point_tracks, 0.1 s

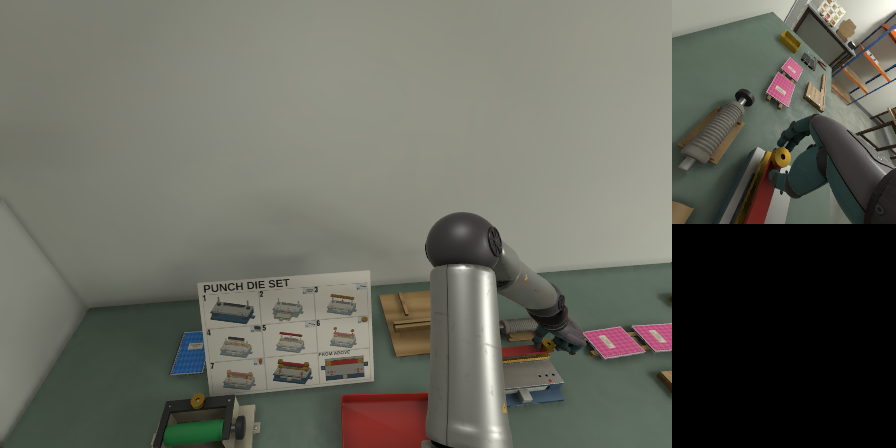R 541 307 817, -1 80 61, 100 -3 7, 36, tips 16 22 124, 24 73 125, 6 73 125, -10 41 61, -22 40 55. Base. Camera 845, 0 -79 -61
0: (568.0, 314.0, 0.745)
1: (536.2, 343.9, 0.815)
2: (557.0, 342.6, 0.819)
3: (0.016, 0.022, 0.124)
4: (0.024, 0.073, 0.125)
5: (0.006, 0.073, 0.125)
6: (-0.010, 0.041, 0.061)
7: (-0.022, 0.040, 0.055)
base: (0.000, 0.000, 0.000)

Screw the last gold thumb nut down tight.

0: (567.2, 313.7, 0.745)
1: (539.5, 347.7, 0.807)
2: (552.8, 338.1, 0.829)
4: (0.023, 0.072, 0.126)
6: (-0.010, 0.040, 0.062)
7: (-0.022, 0.039, 0.056)
